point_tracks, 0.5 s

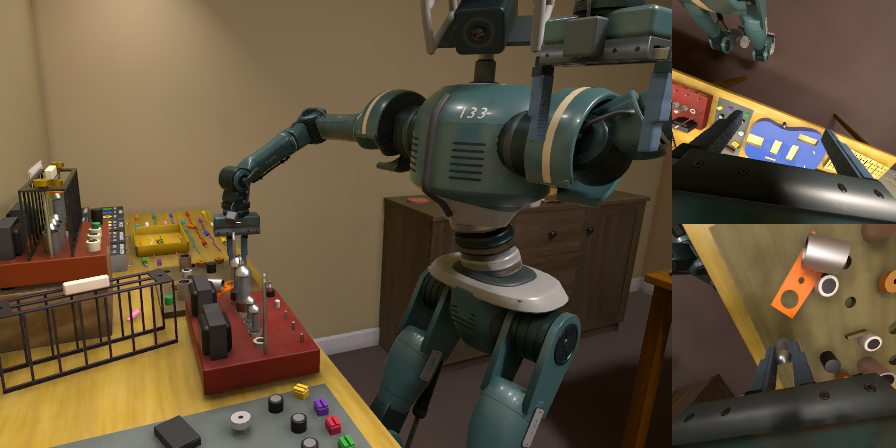R -249 94 1203, -2 97 25, -95 6 -30, 20. L 272 -96 511, -3 97 25, 56 22 -80, 110. Base. Camera 437, 2 -97 -25
0: (235.2, 213.8, 1.173)
1: (244.6, 259.3, 1.209)
2: (228.8, 260.6, 1.197)
10: (606.2, 14.0, 0.481)
11: (653.5, 138.8, 0.459)
12: (533.6, 130.2, 0.563)
base: (0.000, 0.000, 0.000)

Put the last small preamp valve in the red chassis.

0: (244.7, 197.5, 1.101)
1: (250.4, 246.6, 1.134)
2: (241.8, 247.2, 1.128)
10: (606.4, 14.0, 0.481)
11: (653.7, 138.8, 0.459)
12: (533.7, 130.2, 0.563)
